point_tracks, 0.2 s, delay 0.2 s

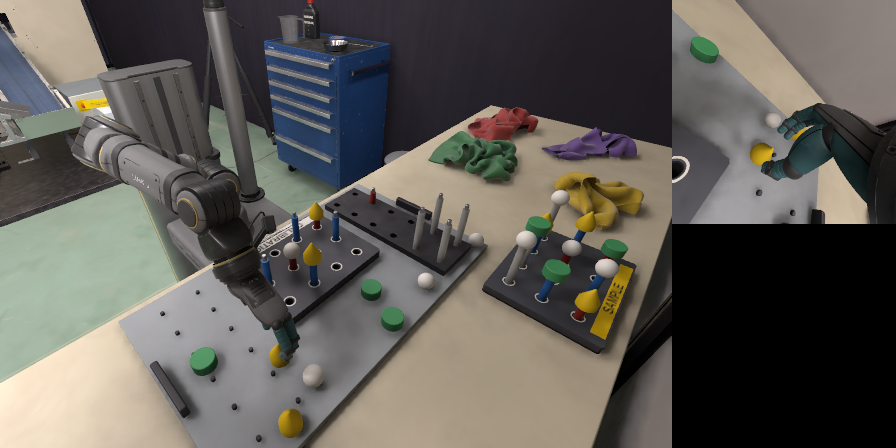R -89 168 514, 0 79 62, 64 47 -60, 45, tips 13 11 104, 20 68 106, 5 68 105. Base. Camera 514, -1 -79 -61
0: (265.2, 280.4, 0.440)
1: (264.4, 321.7, 0.533)
2: (287.8, 350.6, 0.494)
3: (0.013, 0.011, 0.104)
4: (0.020, 0.068, 0.106)
5: (0.005, 0.068, 0.105)
base: (0.000, 0.000, 0.000)

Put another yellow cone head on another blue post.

0: (264.5, 284.7, 0.442)
1: (264.3, 325.1, 0.536)
2: (287.7, 354.4, 0.496)
3: (0.013, 0.010, 0.104)
